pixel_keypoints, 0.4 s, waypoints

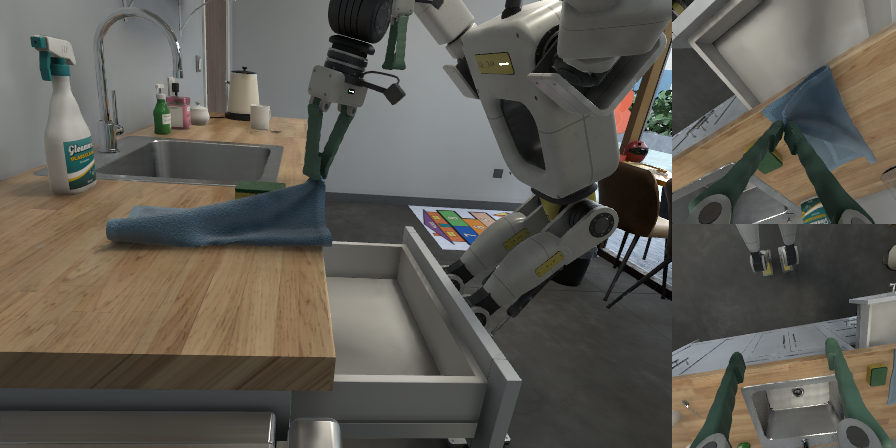R 153 -423 1107, -9 94 34, 8 35 -93, 124. L -34 -90 702, -28 90 34, -57 13 -81, 2. Camera 1164, 8 -94 -34

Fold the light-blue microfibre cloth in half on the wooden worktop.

R562188500 L502313524479416525485416519
